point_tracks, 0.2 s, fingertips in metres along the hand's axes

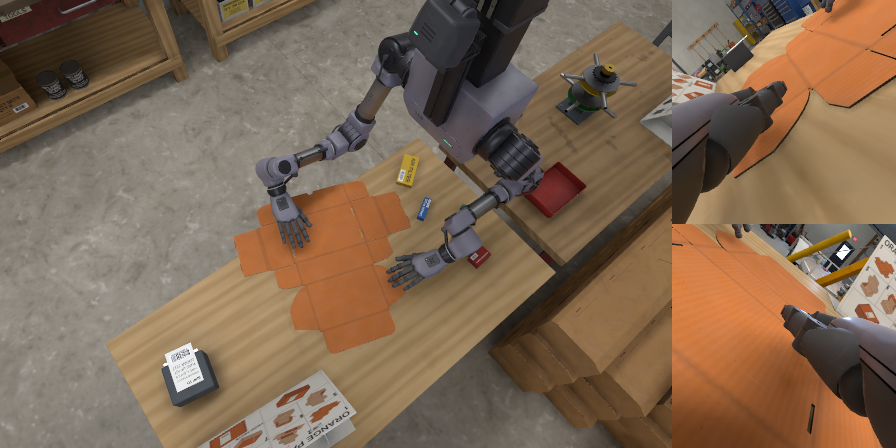R -147 7 1532, 5 61 79, 44 70 -57, 23, tips 56 104 75, 30 142 98, 5 141 114, -20 140 104, -44 120 89. L 255 160 1481, -26 49 83, 90 -19 40, 21, tips 55 -104 75, 30 -140 100, 5 -139 116, -20 -143 99, -44 -121 88. Base. Camera 2190, 5 -43 -90
0: (287.9, 202.7, 1.438)
1: (290.3, 220.8, 1.544)
2: (295.0, 229.5, 1.520)
3 thumb: (0.056, 0.104, 0.075)
4 index: (0.030, 0.142, 0.098)
5 middle: (0.005, 0.141, 0.114)
6 ring: (-0.020, 0.140, 0.104)
7 little: (-0.044, 0.120, 0.089)
10: (426.2, 255.1, 1.382)
11: (415.7, 269.2, 1.489)
12: (405.7, 272.0, 1.473)
13 thumb: (0.055, -0.104, 0.075)
14 index: (0.030, -0.140, 0.100)
15 middle: (0.005, -0.139, 0.116)
16 ring: (-0.020, -0.143, 0.099)
17 little: (-0.044, -0.121, 0.088)
base: (0.000, 0.000, 0.000)

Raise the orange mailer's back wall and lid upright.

0: (287.9, 202.8, 1.436)
1: (290.0, 220.1, 1.545)
2: (295.4, 229.9, 1.517)
3 thumb: (0.056, 0.103, 0.075)
4 index: (0.030, 0.143, 0.097)
5 middle: (0.005, 0.152, 0.103)
6 ring: (-0.020, 0.145, 0.098)
7 little: (-0.045, 0.122, 0.085)
10: (426.4, 254.9, 1.380)
11: (416.9, 268.6, 1.489)
12: (405.1, 272.0, 1.470)
14 index: (0.030, -0.143, 0.097)
15 middle: (0.005, -0.152, 0.103)
16 ring: (-0.020, -0.145, 0.097)
17 little: (-0.045, -0.122, 0.085)
